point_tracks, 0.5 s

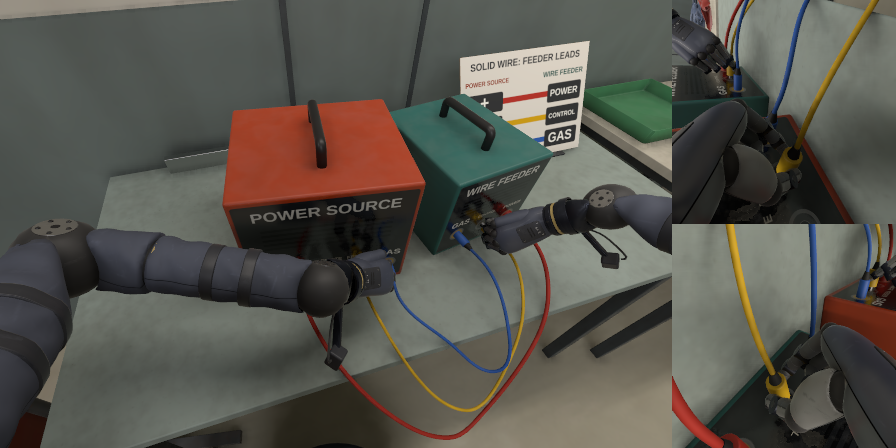R 344 21 705, -8 -11 99, -84 54 -1, 7, tips 17 30 124, 16 60 126, 6 45 63, -10 43 56, -22 42 51. L 51 106 627, -17 6 98, -98 4 -17, 6, tips 16 -33 124, 15 -63 125, 7 -45 63, -10 -43 56, -22 -41 51. Base. Head -6 49. Camera 606, 0 -66 -75
0: (527.2, 241.2, 0.586)
1: (495.4, 229.1, 0.705)
2: (485.1, 235.8, 0.705)
3: (0.017, 0.030, 0.124)
4: (0.016, 0.060, 0.126)
5: (0.006, 0.045, 0.063)
6: (-0.010, 0.043, 0.056)
7: (-0.022, 0.042, 0.051)
10: (379.8, 285.1, 0.509)
11: (354.6, 277.3, 0.625)
12: (367.5, 276.4, 0.629)
13: (0.016, -0.033, 0.124)
14: (0.015, -0.063, 0.125)
15: (0.007, -0.045, 0.063)
16: (-0.010, -0.043, 0.056)
17: (-0.022, -0.041, 0.051)
base: (0.000, 0.000, 0.000)
head: (-0.099, 0.850)

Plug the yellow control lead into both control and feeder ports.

0: (525.9, 239.1, 0.589)
1: (492.7, 228.4, 0.708)
2: (485.2, 233.3, 0.707)
3: (0.018, 0.060, 0.111)
4: (0.021, 0.029, 0.110)
6: (-0.011, 0.043, 0.055)
7: (-0.021, 0.041, 0.051)
10: (379.0, 283.1, 0.512)
11: (355.6, 275.2, 0.628)
12: (365.4, 274.4, 0.632)
13: (0.019, -0.062, 0.112)
14: (0.021, -0.033, 0.111)
17: (-0.021, -0.041, 0.051)
